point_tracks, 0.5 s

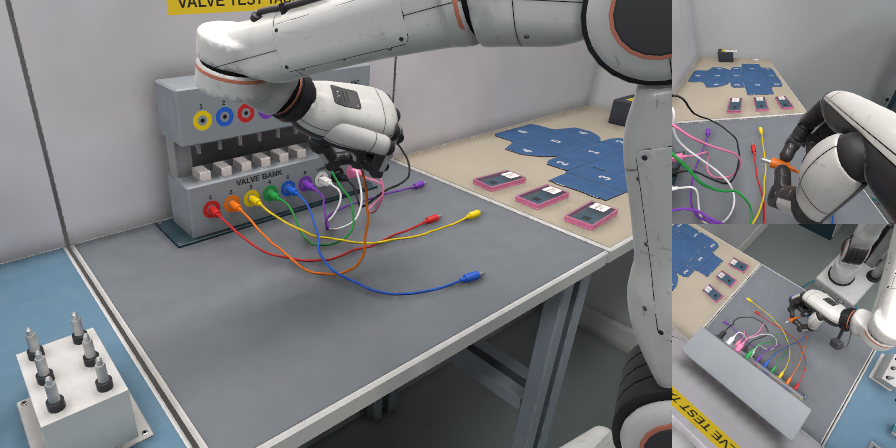R 39 -95 830, 9 51 85, 98 -20 1, 0, tips 25 51 155, 26 79 157, 9 64 89, -14 61 80, -31 59 72. Base. Camera 1312, 1 -89 -45
0: (355.1, 108.2, 0.728)
1: (353.6, 163.3, 0.830)
2: (366.2, 160.8, 0.830)
3: (0.025, 0.051, 0.155)
4: (0.026, 0.079, 0.157)
5: (0.009, 0.064, 0.089)
6: (-0.014, 0.061, 0.080)
7: (-0.031, 0.059, 0.072)
base: (0.000, 0.000, 0.000)

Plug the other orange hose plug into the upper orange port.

0: (311.7, 60.1, 0.804)
1: (305.1, 119.8, 0.899)
2: (314.5, 114.9, 0.907)
3: (0.025, 0.060, 0.150)
4: (0.028, 0.070, 0.152)
6: (-0.015, 0.061, 0.079)
7: (-0.030, 0.059, 0.073)
